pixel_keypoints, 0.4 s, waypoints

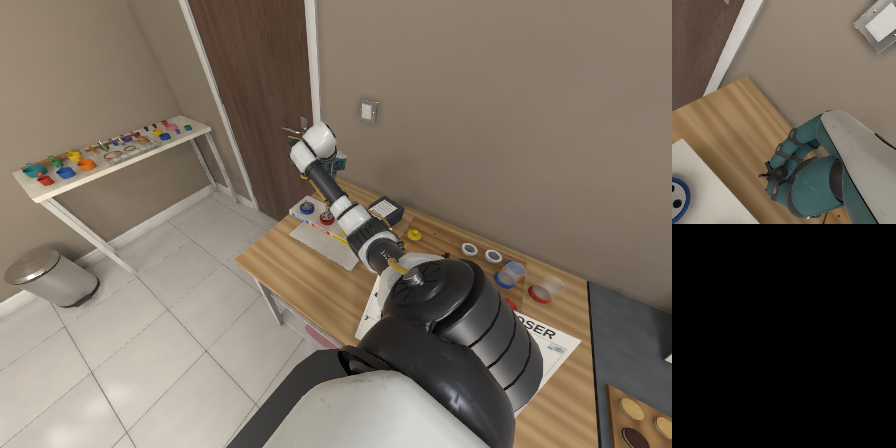R -22 -171 819, 1 68 73, 32 -69 65, 11, tips 15 34 124, 24 59 125, 6 60 125, -10 43 56, -22 42 51. Base. Head -49 47. Camera 757, 0 -68 -73

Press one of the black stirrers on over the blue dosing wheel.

R467404512470449515471444506t501513496i499495498m499494498r500500500l501499501 B500500500
